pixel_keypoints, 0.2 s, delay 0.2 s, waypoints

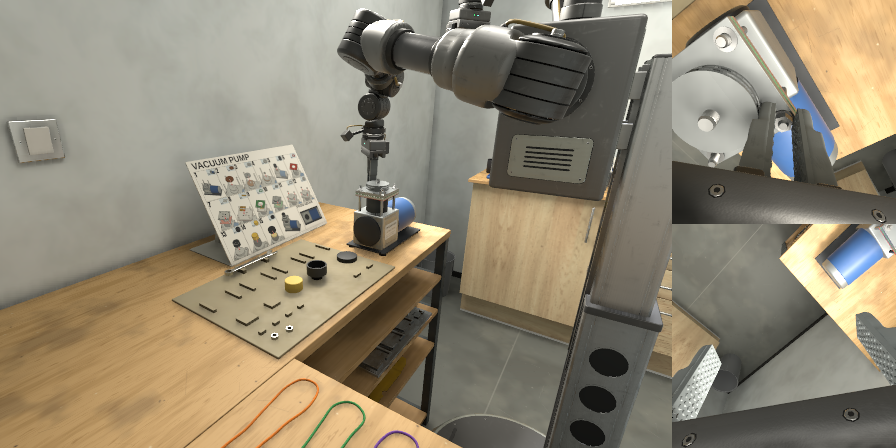R 376 -482 1080, -1 94 34, -91 13 -39, 110. L 107 -133 1114, 0 94 34, -15 -34 93, 15. Base. Camera 444, 0 -94 -34

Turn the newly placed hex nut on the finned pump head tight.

R633182499 L536371500533430496536434504 B500500501
